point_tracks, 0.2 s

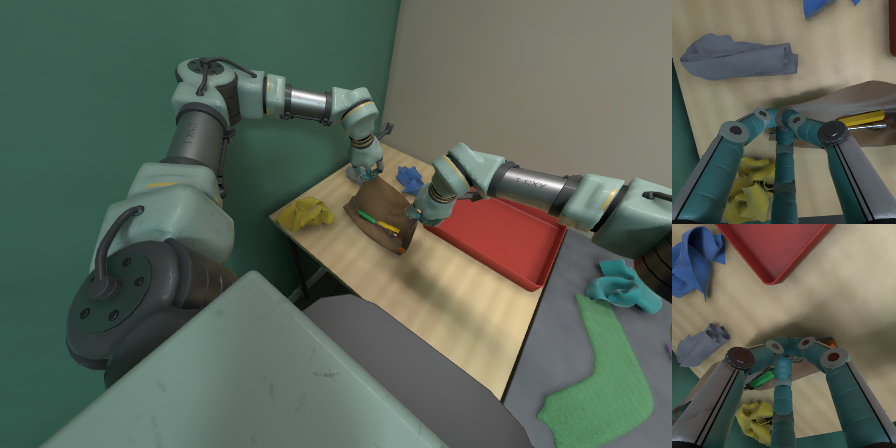R 243 -23 627, 9 31 95, -46 85 -24, 0, tips 0 -1 147, 3 9 147, -13 6 144. L 105 -154 695, 25 37 89, 90 24 -36, 0, tips 0 6 148, 8 -6 149, -6 -3 148. Base. Camera 590, 0 -64 -77
0: (436.3, 196.8, 0.513)
1: (423.3, 211.9, 0.629)
2: (420.6, 218.0, 0.624)
3: (0.000, -0.001, 0.147)
4: (0.003, 0.009, 0.147)
5: (-0.013, 0.006, 0.144)
10: (363.2, 147.4, 0.588)
11: (371.8, 174.0, 0.692)
12: (365.6, 173.0, 0.699)
13: (0.000, 0.006, 0.148)
14: (0.008, -0.006, 0.149)
15: (-0.006, -0.003, 0.148)
base: (0.000, 0.000, 0.000)

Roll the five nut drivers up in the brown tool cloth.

0: (437.2, 195.5, 0.510)
1: (424.1, 210.3, 0.626)
2: (421.3, 217.0, 0.621)
3: (0.000, 0.010, 0.141)
4: (-0.009, -0.005, 0.138)
5: (-0.006, 0.003, 0.140)
10: (363.7, 145.8, 0.586)
11: (372.9, 172.7, 0.689)
12: (365.4, 171.4, 0.697)
13: (0.000, -0.008, 0.141)
14: (-0.010, 0.006, 0.138)
15: (0.009, 0.005, 0.138)
